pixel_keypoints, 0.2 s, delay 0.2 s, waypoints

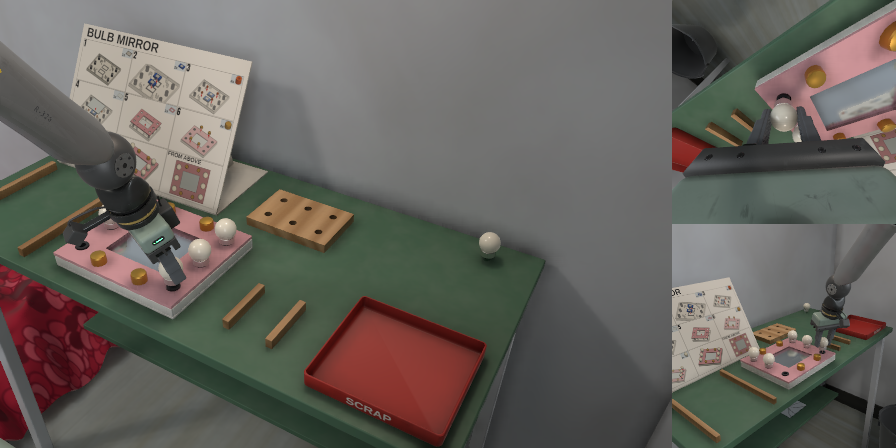R -260 69 977, 20 68 70, -59 -49 65, 36. Base. Camera 702, 3 -81 -58

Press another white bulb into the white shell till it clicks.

R304498509342586512330563505 B500500500
